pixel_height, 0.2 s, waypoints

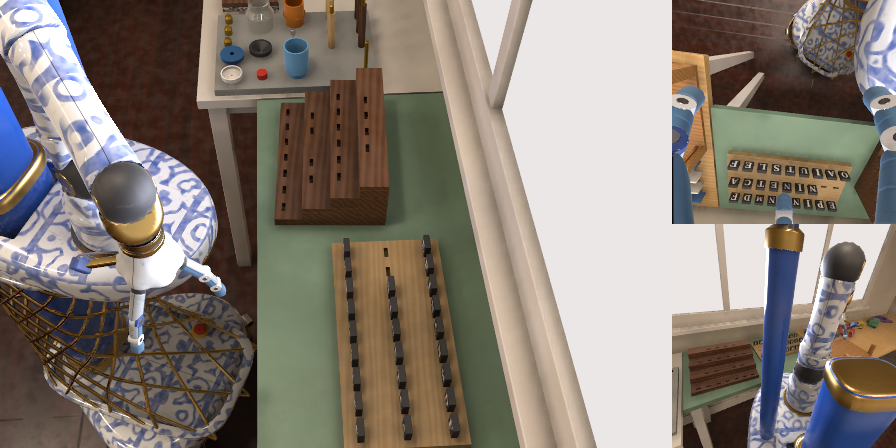R -247 924 527, 0 100 0, 33 0 94, 142, tips 0 -82 147, 71 41 147, -71 41 147. Base. Camera 1218, 1 81 58, 100 -1 0

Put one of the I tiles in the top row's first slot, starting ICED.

R164298293500500500500 B529469500
